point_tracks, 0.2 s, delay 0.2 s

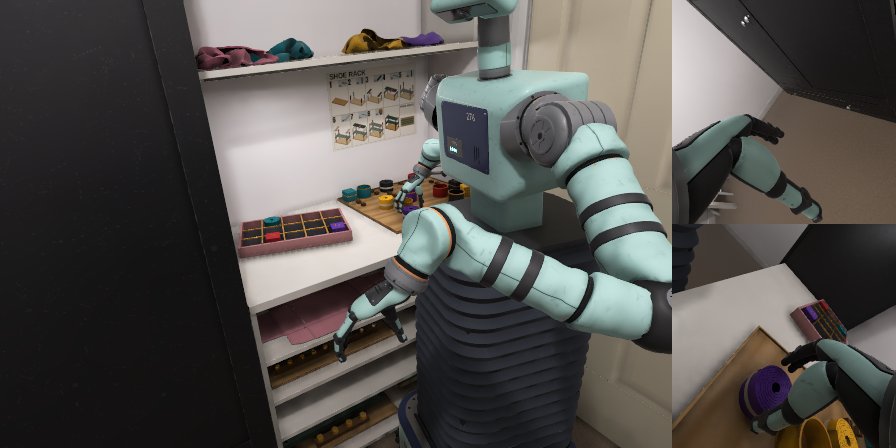R 262 -59 1432, 9 91 39, -93 22 -30, 70, tips 13 -2 105, 18 80 106, 3 81 105. L 56 186 635, 9 91 40, 97 -18 18, 81, tips 13 10 103, 18 -89 104, 3 -90 105. Base. Camera 590, -9 -91 -40
0: (409.3, 173.2, 1.385)
1: (421.1, 203.6, 1.446)
2: (398.5, 208.8, 1.419)
3: (0.013, -0.002, 0.105)
4: (0.018, 0.080, 0.106)
5: (0.003, 0.081, 0.105)
10: (366.5, 276.5, 0.587)
11: (401.6, 335.7, 0.644)
12: (339.8, 350.6, 0.626)
13: (0.013, 0.010, 0.103)
14: (0.018, -0.089, 0.104)
15: (0.003, -0.090, 0.105)
base: (0.000, 0.000, 0.000)

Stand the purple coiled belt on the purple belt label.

0: (409.1, 174.3, 1.387)
1: (420.1, 204.8, 1.447)
2: (399.1, 209.7, 1.422)
3: (0.013, 0.003, 0.105)
4: (0.018, 0.075, 0.106)
5: (0.003, 0.075, 0.105)
10: (366.4, 276.4, 0.587)
11: (401.6, 335.7, 0.644)
12: (339.9, 350.7, 0.626)
